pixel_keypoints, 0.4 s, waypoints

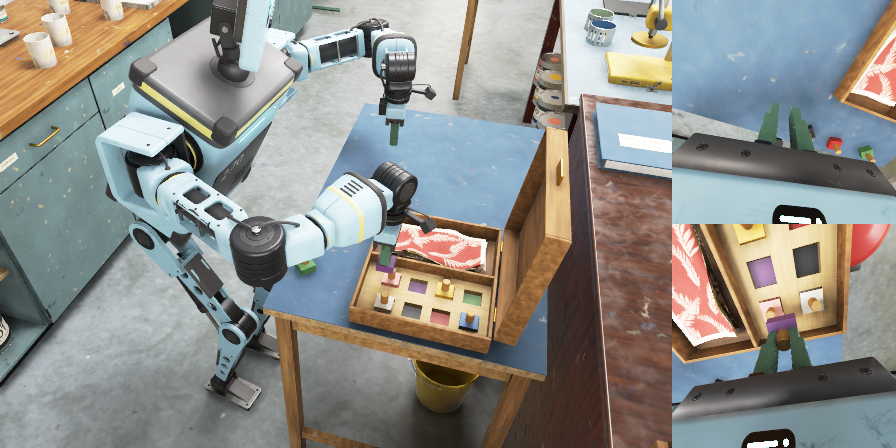R 113 72 1219, -1 73 68, -28 65 -71, 17. L 158 -233 1470, 1 74 67, -16 67 -73, 16. Base. Camera 996, 0 -74 -67

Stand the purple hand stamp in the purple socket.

R581489502577542499574556503 L560312500
